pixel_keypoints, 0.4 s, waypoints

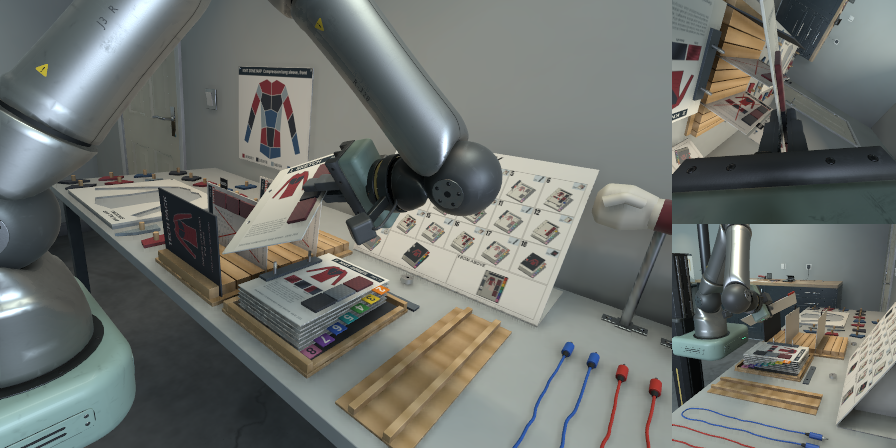R -30 -50 538, -72 -2 69, -47 -72 -51, 6. Camera 349, 8 -94 -33

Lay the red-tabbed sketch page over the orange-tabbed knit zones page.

R556558512501536526499518539
